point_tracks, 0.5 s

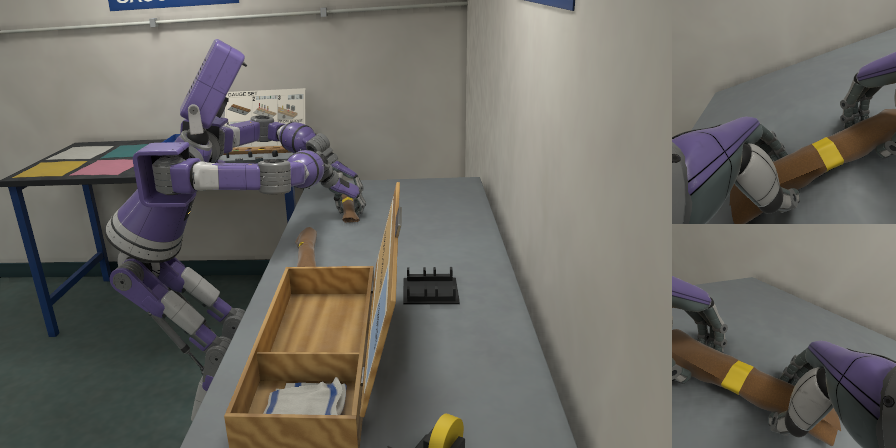R 44 -50 2158, 3 80 59, 100 -3 -1, 39, tips 15 22 124, 21 75 125, 4 76 125, -12 76 122. L 43 -98 2280, 3 99 11, -100 3 1, 40, tips 15 -21 124, 21 -75 125, 4 -77 125, -12 -75 122. Base. Camera 1628, -6 -93 -37
0: (347.1, 179.6, 2.087)
1: (339.2, 208.9, 2.158)
2: (356.0, 208.4, 2.158)
3: (0.015, 0.022, 0.124)
4: (0.021, 0.075, 0.125)
5: (0.004, 0.076, 0.125)
6: (-0.012, 0.076, 0.122)
10: (345.8, 163.8, 2.267)
11: (338.5, 196.7, 2.280)
12: (354.8, 196.2, 2.280)
13: (0.015, -0.021, 0.124)
14: (0.021, -0.075, 0.125)
15: (0.004, -0.077, 0.125)
16: (-0.012, -0.075, 0.122)
base: (0.000, 0.000, 0.000)

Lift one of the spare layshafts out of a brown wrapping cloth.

0: (347.1, 179.6, 2.087)
1: (339.3, 208.9, 2.158)
2: (355.9, 208.4, 2.158)
3: (0.015, 0.020, 0.124)
4: (0.021, 0.076, 0.125)
5: (0.004, 0.067, 0.126)
6: (-0.013, 0.066, 0.122)
10: (345.8, 163.8, 2.266)
11: (338.8, 196.7, 2.280)
12: (354.4, 196.3, 2.280)
13: (0.015, -0.019, 0.124)
14: (0.021, -0.076, 0.125)
15: (0.004, -0.067, 0.125)
16: (-0.012, -0.064, 0.122)
